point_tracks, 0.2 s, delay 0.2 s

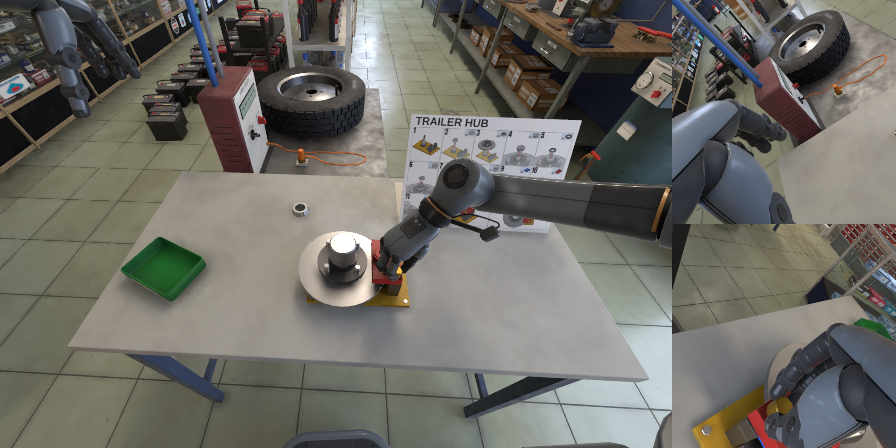R 134 98 590, -1 66 76, -91 30 -27, 11, tips 17 34 123, 25 62 124, 6 61 125, -13 41 63. L -314 -187 378, 0 66 75, 4 75 -66, 96, tips 17 13 122, 29 -106 123, 6 -107 125, -18 -107 121. Head -2 49. Camera 1477, 0 -66 -75
0: (409.9, 233.7, 0.499)
1: (404.2, 266.6, 0.594)
2: (391.8, 271.7, 0.586)
3: (0.017, 0.034, 0.123)
4: (0.025, 0.062, 0.124)
5: (0.006, 0.061, 0.125)
6: (-0.013, 0.041, 0.063)
10: (31.0, -34.9, 0.287)
11: (79.3, 105.3, 0.339)
12: (123.3, 68.6, 0.416)
13: (0.017, 0.013, 0.122)
14: (0.029, -0.106, 0.123)
15: (0.006, -0.107, 0.125)
16: (-0.018, -0.107, 0.121)
head: (-0.037, 0.851)

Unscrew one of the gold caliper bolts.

0: (408.9, 233.0, 0.502)
1: (397.8, 264.6, 0.599)
2: (396.6, 272.4, 0.586)
3: (0.020, 0.059, 0.113)
4: (0.024, 0.049, 0.119)
5: (0.006, 0.049, 0.118)
6: (-0.013, 0.041, 0.059)
10: (30.5, -34.7, 0.288)
11: (78.8, 105.2, 0.340)
12: (122.9, 68.7, 0.416)
